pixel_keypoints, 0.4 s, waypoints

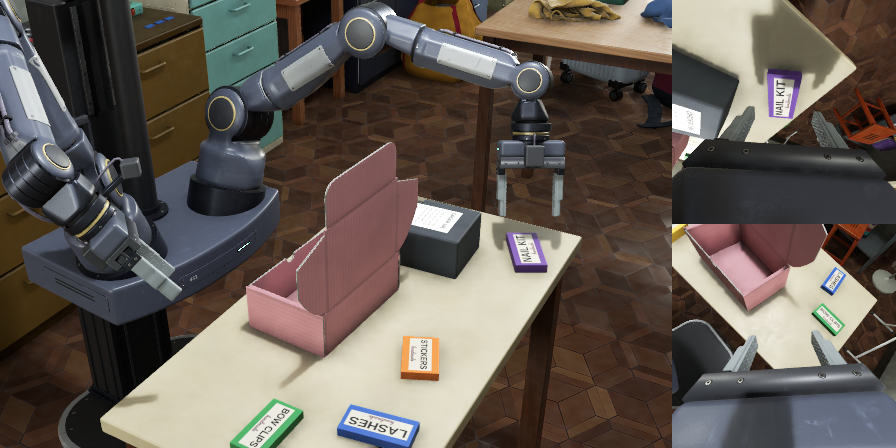R -236 77 1185, 67 63 39, 28 27 -92, 78. L 341 -26 1501, 0 99 12, 100 0 -4, 83. Base. Camera 1594, -2 -87 -50

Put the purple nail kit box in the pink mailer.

R331528477356619479386648486 L692375500 B500500500
